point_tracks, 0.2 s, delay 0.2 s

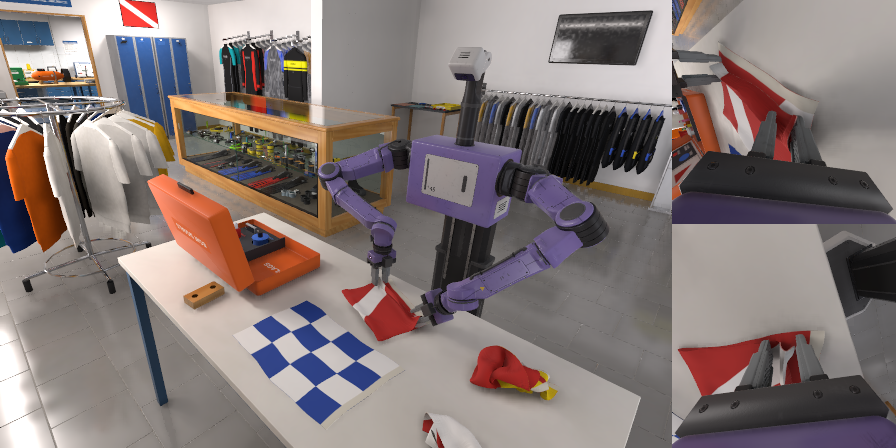R 162 207 1391, -2 91 41, 89 -17 43, 34. L 259 288 1191, -41 45 80, 32 89 -34, 24. Base. Camera 776, 2 -91 -41
0: (381.1, 250.3, 1.342)
1: (372.7, 280.8, 1.379)
2: (385.0, 277.3, 1.403)
10: (441.0, 303.8, 1.095)
11: (419.7, 321.1, 1.184)
12: (414.3, 307.6, 1.198)
base: (0.000, 0.000, 0.000)

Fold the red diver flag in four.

0: (383.2, 246.9, 1.340)
1: (374.0, 277.7, 1.377)
2: (387.6, 273.8, 1.402)
10: (448.2, 305.4, 1.076)
11: (426.0, 322.8, 1.164)
12: (420.4, 309.1, 1.179)
